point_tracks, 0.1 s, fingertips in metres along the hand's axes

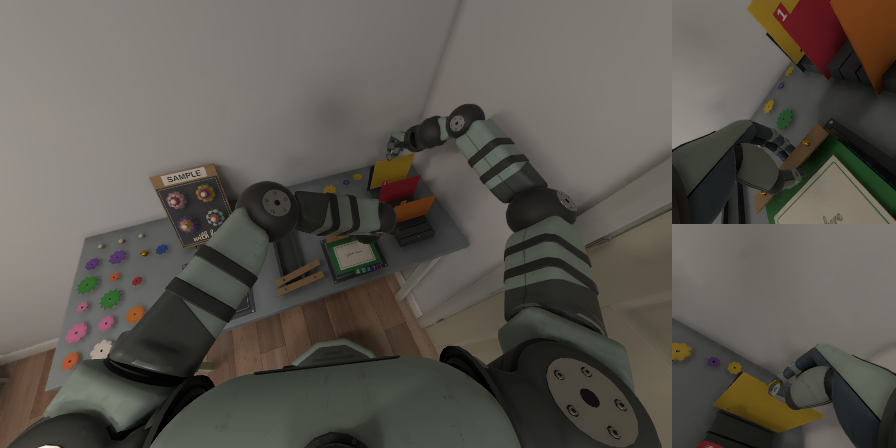R 167 -211 730, -21 48 85, -9 -88 48, 0, tips 13 34 104, 15 43 105, 5 38 52, -8 36 47. L 50 26 735, -2 54 84, 31 80 -51, 18, tips 13 -23 104, 20 -54 106, 5 -54 106, -9 -34 51. Base. Head -6 57. Camera 683, 0 -54 -84
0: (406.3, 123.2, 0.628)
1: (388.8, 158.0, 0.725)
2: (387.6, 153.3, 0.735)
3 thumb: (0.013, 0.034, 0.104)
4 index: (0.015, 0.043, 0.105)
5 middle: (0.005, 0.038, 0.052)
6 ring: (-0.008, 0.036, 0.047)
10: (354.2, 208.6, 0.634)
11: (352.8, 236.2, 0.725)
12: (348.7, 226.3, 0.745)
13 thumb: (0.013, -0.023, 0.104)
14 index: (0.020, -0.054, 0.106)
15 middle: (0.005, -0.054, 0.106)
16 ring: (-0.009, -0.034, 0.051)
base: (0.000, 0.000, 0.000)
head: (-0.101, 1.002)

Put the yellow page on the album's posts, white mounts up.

0: (404.7, 123.3, 0.627)
1: (387.4, 158.1, 0.724)
2: (386.2, 153.4, 0.733)
3 thumb: (0.015, 0.044, 0.100)
4 index: (0.016, 0.033, 0.101)
10: (354.4, 209.9, 0.639)
11: (352.8, 237.2, 0.730)
12: (348.5, 227.0, 0.749)
13 thumb: (0.013, -0.022, 0.104)
14 index: (0.020, -0.055, 0.106)
15 middle: (0.005, -0.055, 0.106)
